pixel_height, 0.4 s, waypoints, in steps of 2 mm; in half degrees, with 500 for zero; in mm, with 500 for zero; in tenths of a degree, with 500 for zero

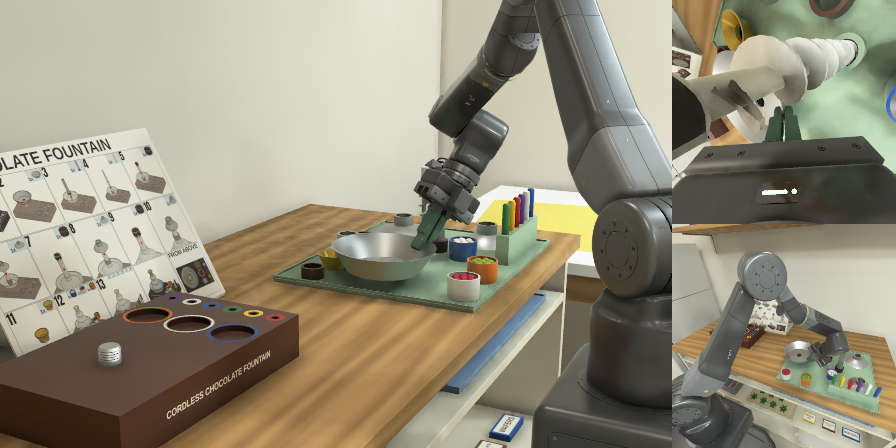R 147 396 1490, -49 81 -31, 69 58 43, 3. Base. Camera 1296, 0 23 97, 100 0 0

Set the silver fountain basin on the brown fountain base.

R377241467499496501497 B500500500
